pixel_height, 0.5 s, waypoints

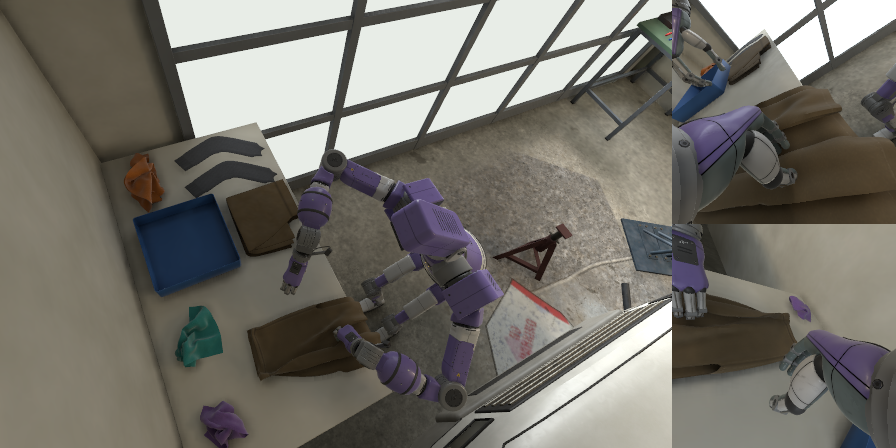R 49 1345 455, 0 100 1, -39 1 -92, 41, tips 15 19 124, 21 75 125, 4 75 125, -13 75 122. L 258 1444 276, 4 100 -6, 55 -8 -83, 32, tips 15 -23 124, 21 -70 126, 4 -71 125, -12 -71 121. Base. Camera 1469, 13 87 47, 99 -15 0

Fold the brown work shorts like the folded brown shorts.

R295283124t500500500i500500500m500500500 L346340021500500500485t501487498i500508499m500504499r500506500
